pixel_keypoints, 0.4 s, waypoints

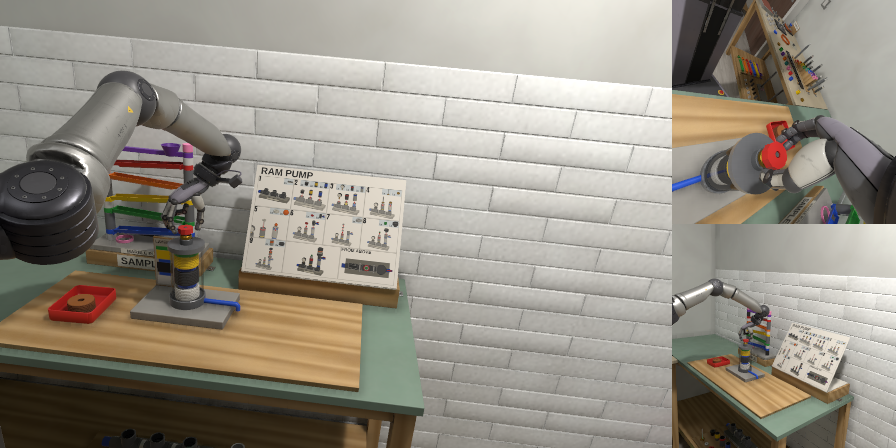R -346 7 1010, -9 93 35, -86 11 -50, 39, tips 13 14 105, 20 65 105, 5 65 105, -8 34 55. Base. Camera 611, 9 -94 -34

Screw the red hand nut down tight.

R348428500353497510347509490t500500500i501501500m500500500r500500500 B500500500
